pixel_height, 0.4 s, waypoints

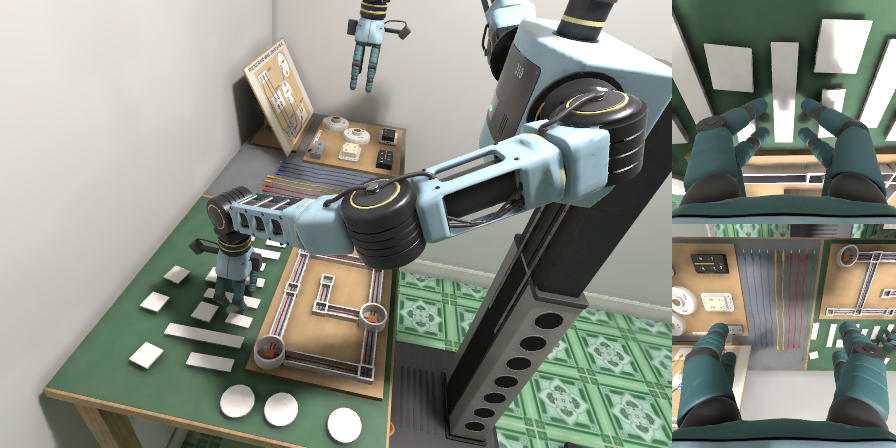R 100 297 977, 0 100 0, -15 0 -99, 112, tips 19 -66 131, 19 66 131, -19 66 131, -19 -66 131. L -137 631 542, 0 100 0, 19 0 98, 34, tips 19 25 131, 19 -25 131, -19 -25 131, -19 25 131. Base. Camera 658, 6 62 79, 99 -10 0

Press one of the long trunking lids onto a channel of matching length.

R363076361 L239298012500500500501t500499500i500500500m500500500r500500500 B500500500
